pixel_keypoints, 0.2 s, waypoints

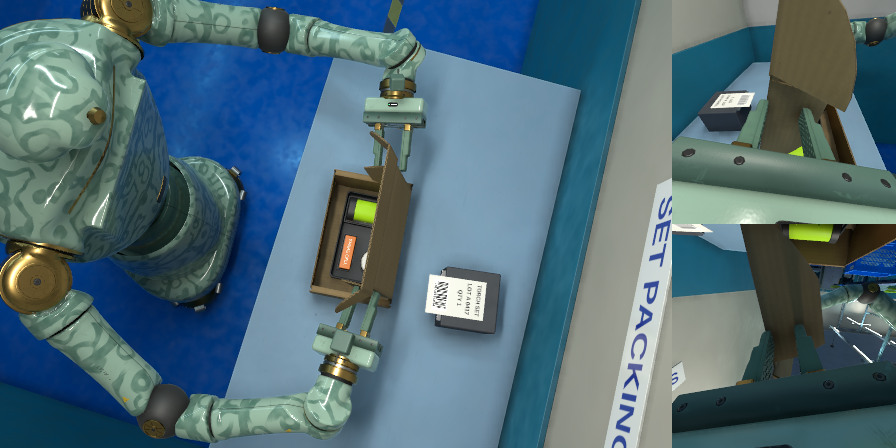R 53 129 1044, 34 -89 31, -90 -21 37, 26. L 102 -112 1089, -10 100 -2, -94 -8 33, 38. Base. Camera 1241, -1 -19 -98

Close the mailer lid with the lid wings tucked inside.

R498695511531605508512597510 L550319509532412510558413506 B500500500
